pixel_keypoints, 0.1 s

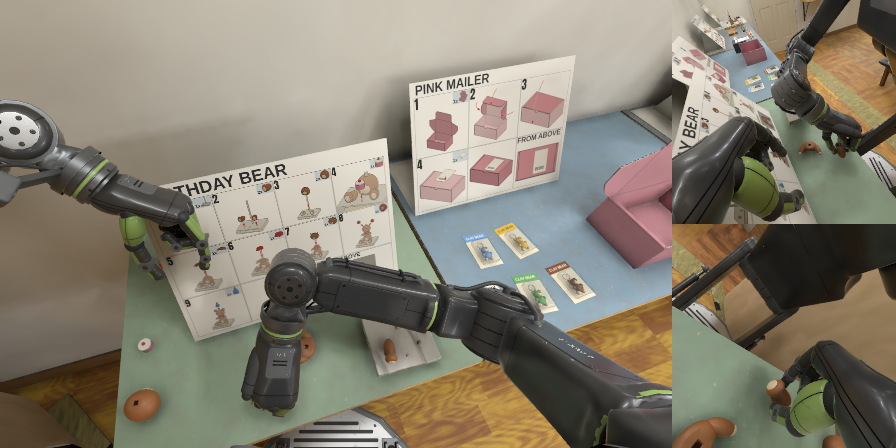R -100 269 524, -30 57 76, 4 81 -59, 8, tips 15 31 124, 16 64 125, 6 44 65, -10 42 58, -22 41 53. L -217 59 451, 11 87 48, -97 21 -16, 28, tips 15 -17 125, 15 -77 126, 6 -43 74, -10 -40 66, -22 -40 59. Base. Head 0 53. Camera 628, 0 -60 -80

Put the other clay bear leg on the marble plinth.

R451713438437729446436750453t500504499i501495499m500500500r500500500l501499500 L311443500325568499364555501t500500500i500500500m500500500r500500500l500500500 B500500500
